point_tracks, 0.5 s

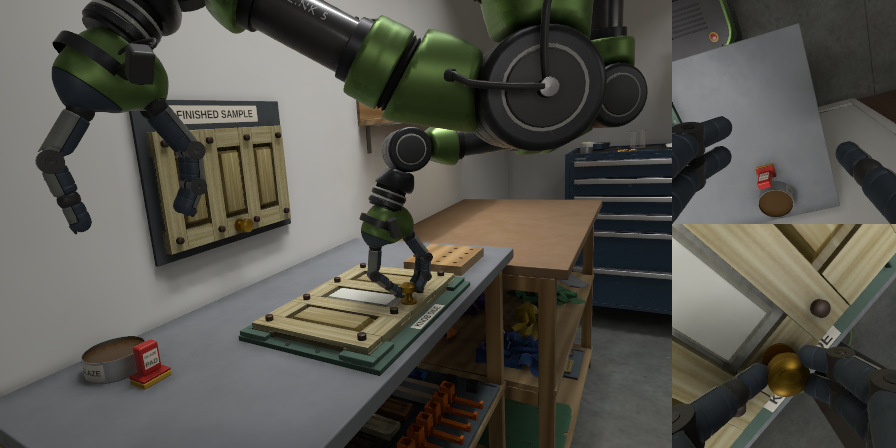R 123 108 796, 32 92 23, 92 -36 15, 20, tips 0 -18 144, 12 18 146, -12 20 146. L -185 -16 418, 8 98 19, -81 18 -56, 74, tips 0 46 146, 12 -45 147, -12 -45 146. Base. Camera 320, -9 -98 -19
0: (384.8, 221.5, 0.768)
1: (394.6, 288.6, 0.793)
2: (415.2, 280.0, 0.799)
3: (0.000, -0.018, 0.144)
4: (0.012, 0.018, 0.146)
5: (-0.012, 0.020, 0.146)
10: (111.0, 69.6, 0.395)
11: (76.6, 213.6, 0.392)
12: (184.8, 197.7, 0.444)
13: (0.000, 0.046, 0.146)
14: (0.012, -0.045, 0.147)
15: (-0.012, -0.045, 0.146)
base: (0.000, 0.000, 0.000)

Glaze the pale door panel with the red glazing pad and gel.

0: (385.0, 222.0, 0.767)
1: (392.3, 290.1, 0.791)
2: (417.2, 279.1, 0.800)
3: (0.000, -0.023, 0.144)
4: (0.012, 0.022, 0.146)
5: (-0.012, 0.024, 0.146)
10: (110.5, 69.8, 0.395)
11: (75.9, 213.9, 0.391)
12: (184.6, 197.9, 0.444)
15: (-0.012, -0.045, 0.147)
